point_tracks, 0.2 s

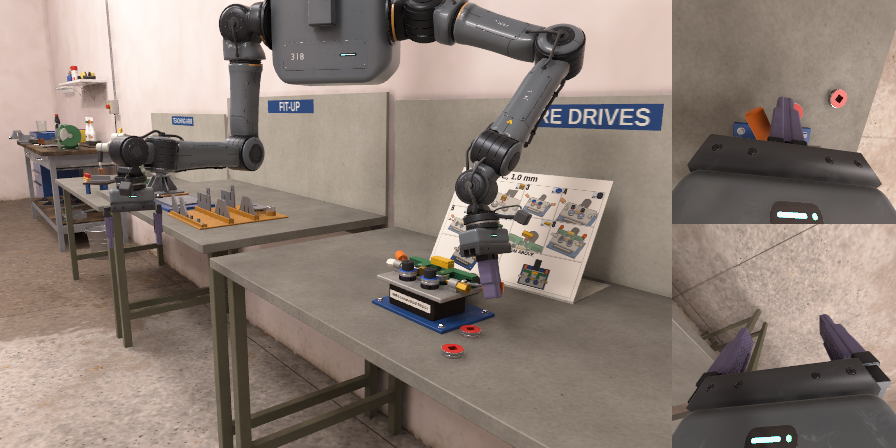R -469 39 1287, 1 99 17, -92 7 -40, 94. L 304 133 1072, 11 98 -16, -83 0 -56, 0. Base. Camera 442, -1 -98 -21
0: (130.6, 188.8, 1.266)
1: (159.6, 237.8, 1.309)
2: (107.9, 242.0, 1.264)
10: (482.1, 230.5, 1.091)
11: (487.8, 291.5, 1.066)
12: (494.7, 290.8, 1.077)
base: (0.000, 0.000, 0.000)

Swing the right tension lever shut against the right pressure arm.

0: (130.8, 188.8, 1.266)
1: (159.8, 237.9, 1.309)
2: (108.1, 242.1, 1.264)
10: (486.2, 229.5, 1.109)
11: (491.9, 289.4, 1.084)
12: (498.6, 288.8, 1.095)
